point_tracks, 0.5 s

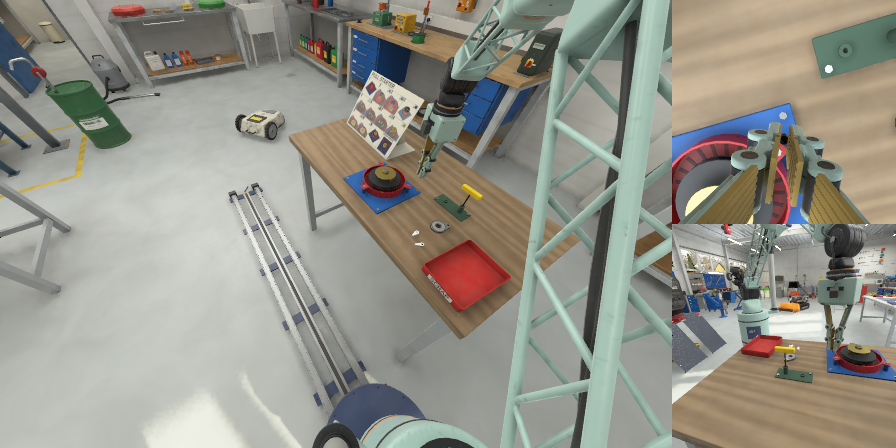R 351 -213 904, -1 62 78, 12 78 -61, 7. Base. Camera 696, 0 -62 -78
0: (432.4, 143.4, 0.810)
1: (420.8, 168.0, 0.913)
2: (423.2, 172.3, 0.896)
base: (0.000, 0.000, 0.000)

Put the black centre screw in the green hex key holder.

0: (453.2, 156.6, 0.818)
1: (442.0, 180.5, 0.917)
2: (440.1, 183.1, 0.907)
